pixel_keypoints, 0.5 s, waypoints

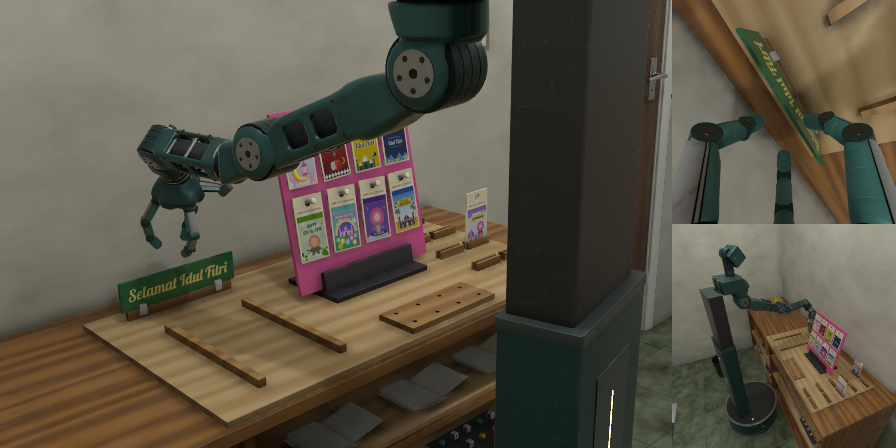R -316 35 1672, -12 87 48, -34 42 -84, 53, tips 0 -35 152, 30 18 153, -30 17 152. Base. Camera 676, -4 -95 -30

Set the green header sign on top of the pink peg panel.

R345483509352547510333574508t500500500i500500500m500500500
